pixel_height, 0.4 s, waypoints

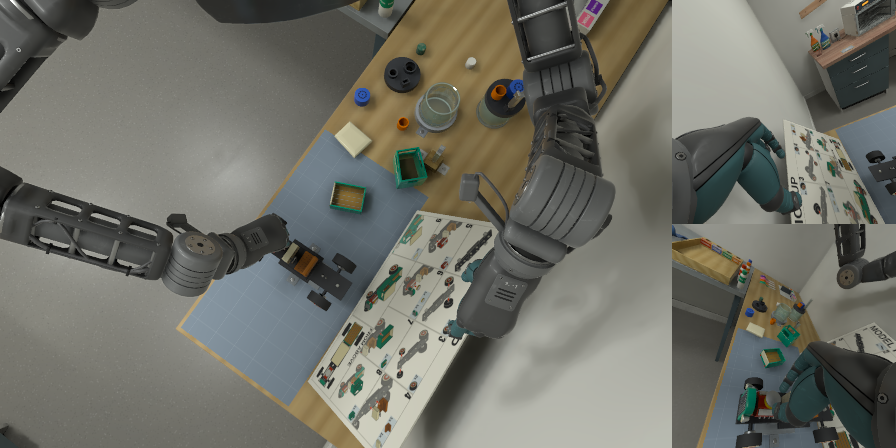R -125 874 124, -1 100 0, 87 0 50, 8, tips 15 30 124, 15 62 125, 6 43 74, -10 40 66. L 173 633 4, 0 100 0, 32 0 95, 35, tips 15 -12 124, 15 -81 125, 7 -44 74, -10 -40 66. Base. Camera 1040, 1 99 17, 100 -1 0

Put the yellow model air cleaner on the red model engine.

R267237166500500500499t500499500i500494500m500500500r500500500 L461300407500500500501t500500500i500500500m500500499r500500500 B500500500
